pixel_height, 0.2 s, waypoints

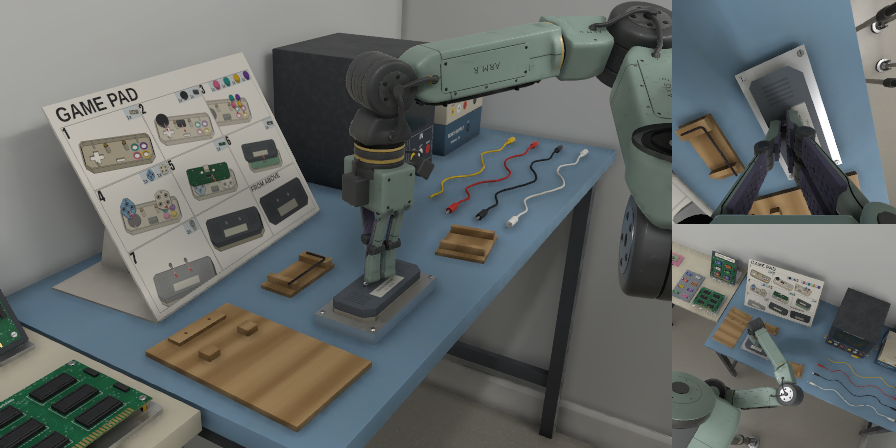R 56 436 841, 0 100 0, 57 0 -82, 5. Base. Camera 487, 0 41 91, 100 0 0

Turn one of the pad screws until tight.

R375265051500502500495 B500500500
